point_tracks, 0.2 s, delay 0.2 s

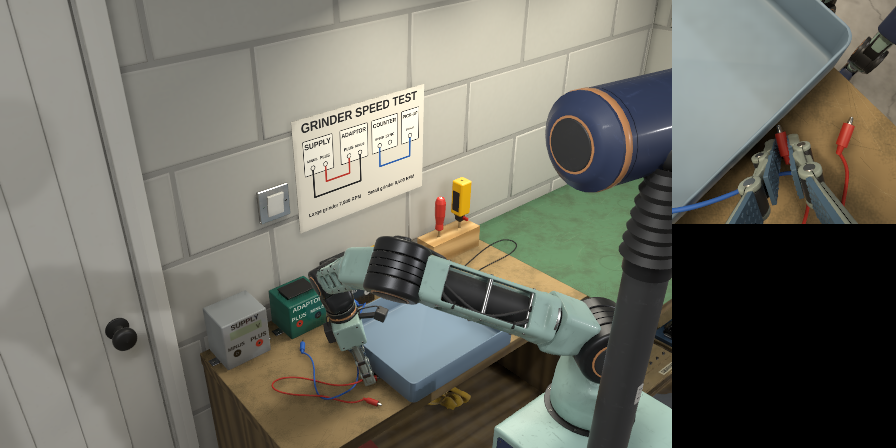R 71 341 1473, 31 82 49, 12 47 -87, 12. Base. Camera 1045, -5 -87 -49
0: (350.6, 334.2, 1.415)
1: (365.0, 368.2, 1.487)
2: (367.3, 377.6, 1.459)
base: (0.000, 0.000, 0.000)

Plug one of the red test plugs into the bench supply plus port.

0: (346.4, 313.6, 1.378)
1: (360.8, 350.2, 1.449)
2: (363.3, 355.8, 1.432)
